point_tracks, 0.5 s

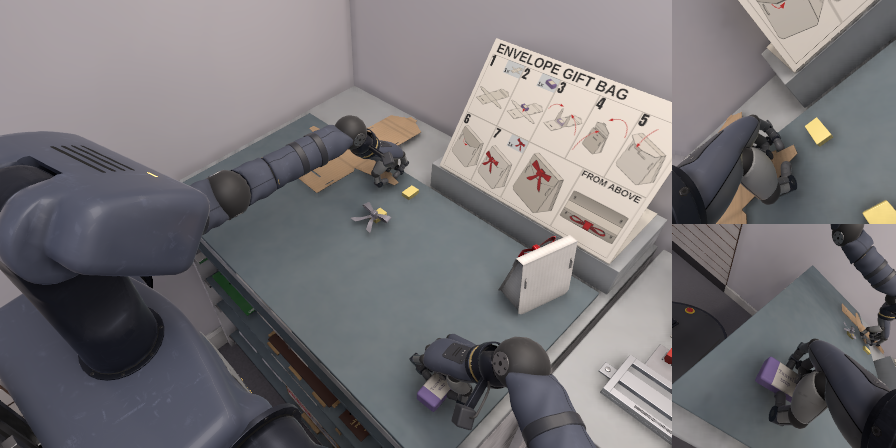R 178 282 852, 7 69 72, -71 -47 52, 20, tips 17 22 107, 17 70 108, 6 44 65, -10 41 57, -21 41 52. L 136 -108 1245, 7 69 72, -78 49 -38, 10, tips 18 -29 106, 18 -64 107, 7 -45 64, -10 -42 57, -22 -42 52. Base. Camera 1652, -7 -69 -72
0: (444.2, 351.4, 0.766)
1: (447.6, 393.9, 0.842)
2: (428.4, 378.8, 0.863)
3: (0.017, 0.022, 0.107)
4: (0.017, 0.070, 0.108)
5: (0.006, 0.044, 0.065)
6: (-0.010, 0.041, 0.057)
7: (-0.021, 0.041, 0.052)
10: (389.4, 141.9, 1.158)
11: (384.6, 183.0, 1.239)
12: (393.5, 177.6, 1.251)
13: (0.018, -0.029, 0.106)
14: (0.018, -0.064, 0.107)
15: (0.007, -0.045, 0.064)
16: (-0.010, -0.042, 0.057)
17: (-0.022, -0.042, 0.052)
base: (0.000, 0.000, 0.000)

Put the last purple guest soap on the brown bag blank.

0: (436.5, 326.9, 0.763)
1: (437.1, 368.9, 0.843)
2: (425.0, 359.9, 0.856)
3: (0.017, 0.028, 0.105)
4: (0.018, 0.063, 0.105)
5: (0.006, 0.045, 0.063)
6: (-0.010, 0.044, 0.056)
7: (-0.022, 0.041, 0.051)
10: (358.6, 150.8, 1.126)
11: (356.9, 191.0, 1.210)
12: (364.1, 188.1, 1.215)
13: (0.018, -0.032, 0.105)
14: (0.019, -0.060, 0.106)
15: (0.007, -0.044, 0.065)
16: (-0.010, -0.042, 0.058)
17: (-0.021, -0.041, 0.053)
